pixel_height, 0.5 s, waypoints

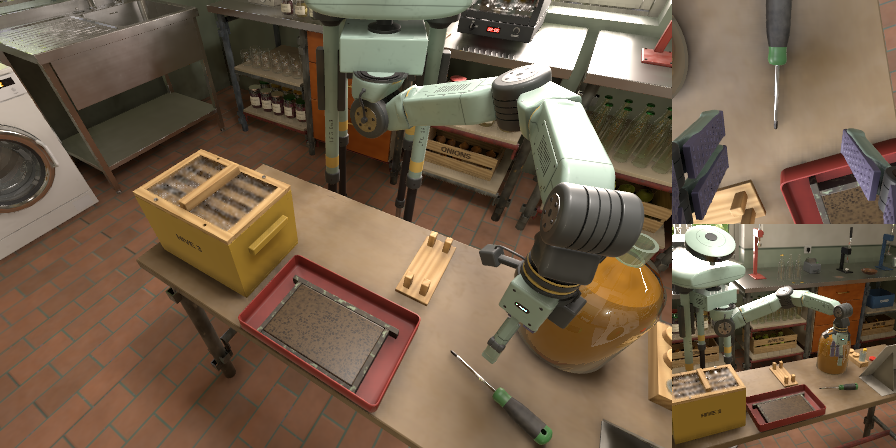R 259 497 255, 1 100 -1, -78 0 -63, 80. Base. Camera 686, -1 71 71, 100 1 0

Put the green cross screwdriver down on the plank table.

R473275269502500501500 B500500500
